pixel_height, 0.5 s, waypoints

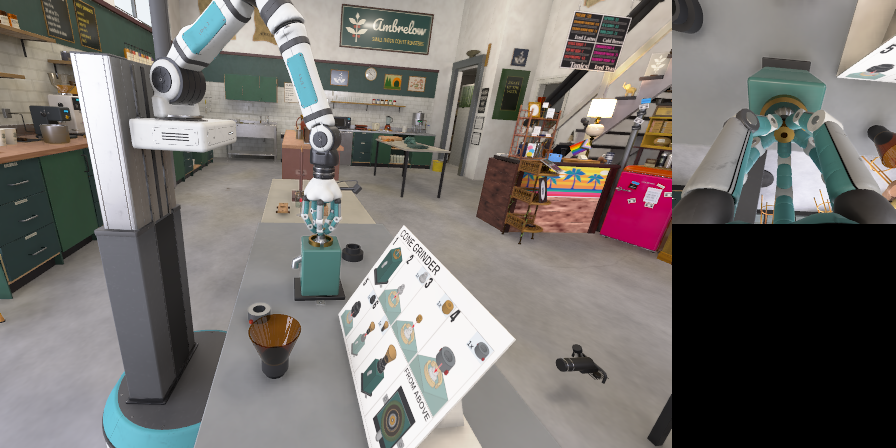R -23 317 849, 0 100 0, -66 0 -75, 18, tips 0 -17 147, 16 -5 146, 11 14 147, -9 14 147, -16 -6 147. Base. Camera 521, 2 33 94, 100 -6 0

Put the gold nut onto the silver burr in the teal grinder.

R320228203500601500502t500499500i501500500m500501500r499501500l499500500 B499500500
